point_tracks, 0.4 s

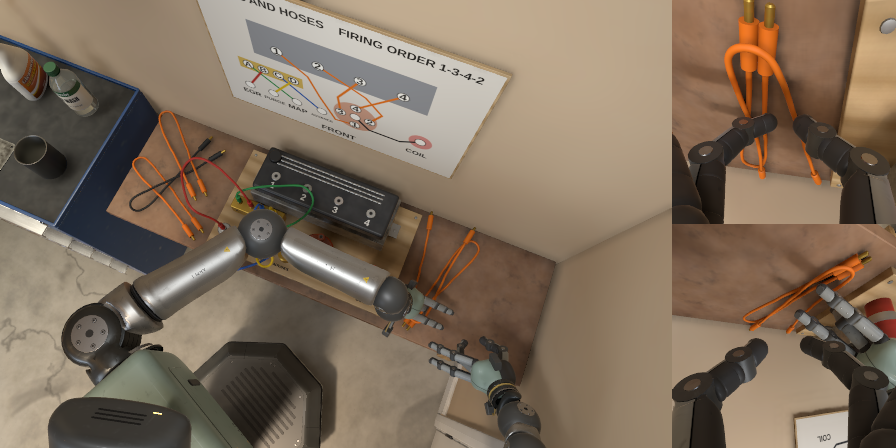R 322 278 1114, -9 -41 91, -99 13 -4, 26, tips 0 -23 145, 23 102 129, 0 21 147, -23 102 129. L 198 191 1252, 33 9 94, -80 -50 33, 12, tips 0 17 144, 23 -99 132, 0 -13 145, -23 -101 131. Base. Camera 1309, 0 -29 -96
0: (494.3, 379.6, 1.005)
1: (483.6, 341.5, 1.115)
2: (464.1, 344.4, 1.113)
3: (0.000, -0.023, 0.145)
4: (0.023, 0.102, 0.129)
5: (0.000, 0.021, 0.147)
6: (-0.023, 0.102, 0.129)
10: (401.7, 299.2, 1.139)
11: (405.8, 292.9, 1.257)
12: (416.3, 299.8, 1.247)
13: (0.000, 0.017, 0.144)
14: (0.023, -0.099, 0.132)
15: (0.000, -0.013, 0.145)
16: (-0.023, -0.101, 0.131)
base: (0.000, 0.000, 0.000)

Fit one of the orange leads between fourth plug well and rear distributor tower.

0: (494.0, 379.2, 1.005)
1: (483.4, 341.2, 1.115)
2: (463.9, 344.1, 1.113)
10: (401.1, 302.4, 1.160)
11: (404.5, 295.3, 1.278)
12: (415.8, 302.7, 1.267)
13: (0.000, 0.017, 0.145)
14: (0.023, -0.103, 0.128)
15: (0.000, -0.016, 0.147)
16: (-0.023, -0.103, 0.129)
